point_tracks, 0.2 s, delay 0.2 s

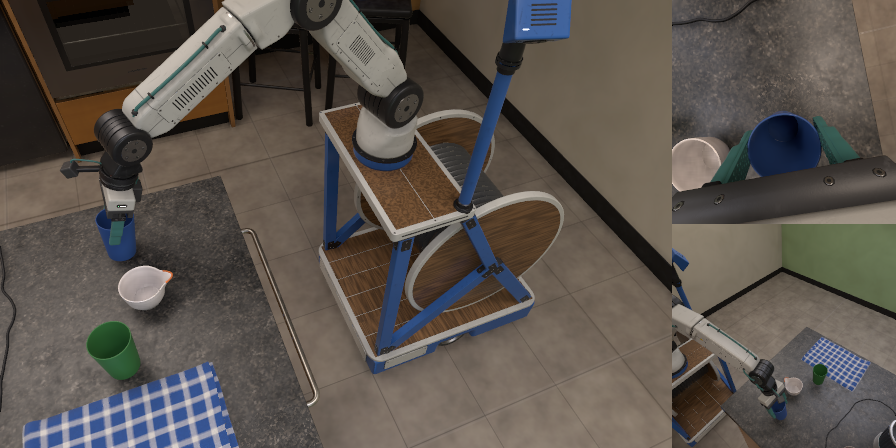R -462 2 1097, -35 71 61, -40 -70 58, 72. Camera 938, 3 -64 -77
0: (116.8, 180.0, 1.023)
1: (114.5, 240.2, 1.070)
2: (107.5, 208.8, 1.124)

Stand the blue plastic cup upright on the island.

0: (119.4, 185.8, 1.036)
1: (117.8, 250.0, 1.075)
2: (108.5, 208.8, 1.144)
